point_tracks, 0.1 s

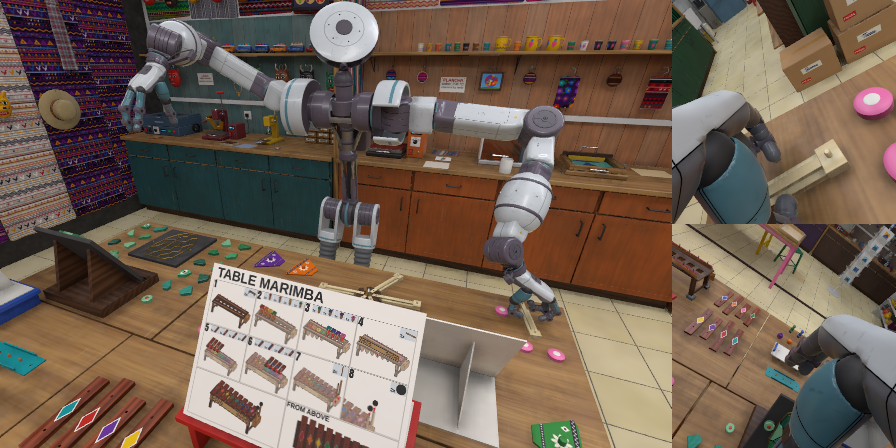R -550 -309 1021, -1 91 42, -37 39 -84, 119, tips 21 -14 152, 30 130 154, 6 130 155. L 611 300 1061, 0 90 43, -98 -9 20, 24, tips 24 -27 134, 25 -90 135, 9 -54 93. Base. Camera 1536, 1 -90 -43
0: (144.8, 78.4, 0.970)
1: (171.9, 118.5, 1.079)
2: (133.9, 124.7, 0.962)
3: (0.021, -0.014, 0.152)
4: (0.030, 0.130, 0.154)
5: (0.006, 0.130, 0.155)
10: (538.1, 286.6, 1.010)
11: (520.9, 316.8, 1.066)
12: (536.2, 318.9, 1.057)
13: (0.024, -0.027, 0.134)
14: (0.025, -0.090, 0.135)
15: (0.009, -0.054, 0.093)
base: (0.000, 0.000, 0.000)

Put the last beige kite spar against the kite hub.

0: (144.8, 78.4, 0.970)
1: (171.9, 118.4, 1.079)
2: (133.9, 124.6, 0.962)
10: (536.6, 291.1, 1.017)
11: (519.7, 321.0, 1.073)
12: (534.8, 323.0, 1.064)
